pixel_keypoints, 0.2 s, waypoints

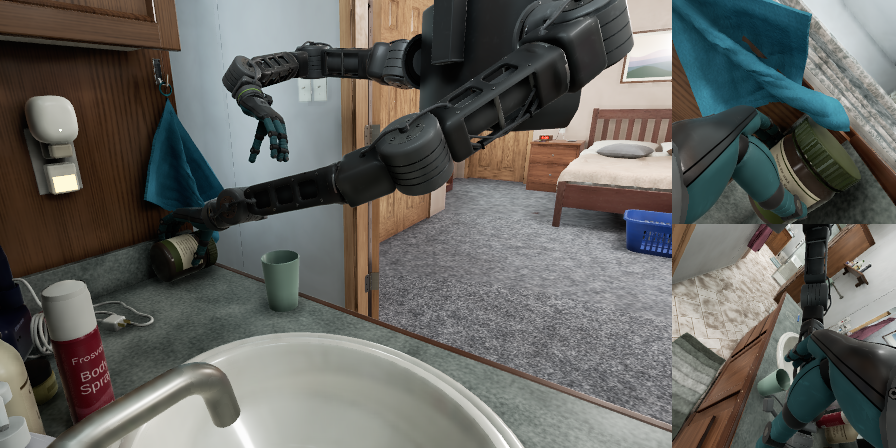R -156 -152 888, -7 100 4, 72 8 -69, 96, tips 15 -12 123, 21 106 124, 4 106 125, -13 107 122. L -346 54 884, -48 80 37, 72 60 -35, 80, tips 14 0 125, 20 -100 125, 4 -91 126, -12 -89 122. Base. Camera 371, -2 -96 -29

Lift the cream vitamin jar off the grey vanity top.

R434320502416399501447398502 L365473503360555506337521500t503460496i500527501m500510499r500506500 B500499500
